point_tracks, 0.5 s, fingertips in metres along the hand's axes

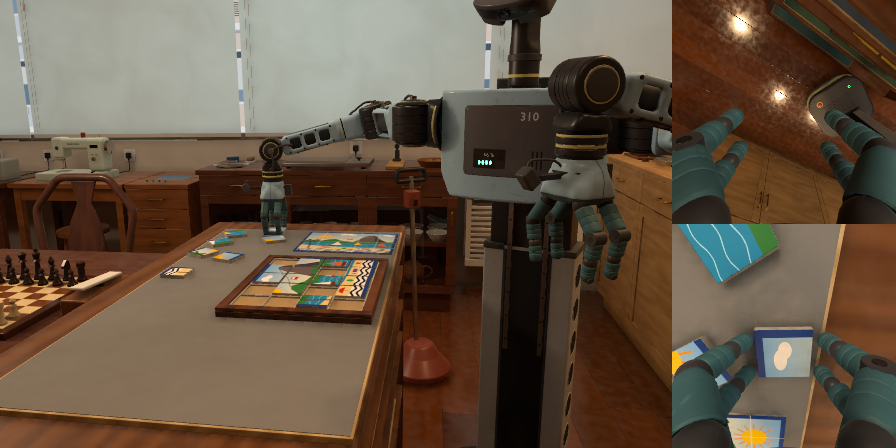R -174 8 1634, 2 97 23, 11 -23 97, 59, tips 19 -37 131, 19 39 131, -19 39 131, -19 -38 131. L 305 47 741, 2 97 23, -36 -20 91, 75, tips 19 46 130, 19 -46 131, -19 -46 131, -19 46 131. Base. Camera 397, -2 -97 -22
0: (272.1, 184.3, 1.607)
1: (271.1, 229.1, 1.596)
2: (277.0, 222.7, 1.673)
3 thumb: (0.019, -0.037, 0.131)
4 index: (0.019, 0.039, 0.131)
5 middle: (-0.019, 0.039, 0.131)
6 ring: (-0.019, -0.038, 0.131)
10: (578.1, 166.7, 0.714)
11: (545.3, 249.9, 0.784)
12: (599.4, 269.2, 0.697)
13 thumb: (0.019, 0.046, 0.130)
14 index: (0.019, -0.046, 0.131)
15 middle: (-0.019, -0.046, 0.131)
16 ring: (-0.019, 0.046, 0.131)
base: (0.000, 0.000, 0.000)

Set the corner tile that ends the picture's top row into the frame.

0: (272.4, 185.6, 1.608)
1: (272.2, 229.4, 1.608)
2: (276.3, 224.8, 1.662)
3 thumb: (0.019, -0.022, 0.129)
4 index: (0.019, 0.019, 0.128)
5 middle: (-0.019, 0.018, 0.128)
6 ring: (-0.019, -0.018, 0.128)
10: (578.5, 166.9, 0.713)
11: (545.6, 250.0, 0.784)
12: (599.9, 269.4, 0.697)
16 ring: (-0.019, 0.047, 0.131)
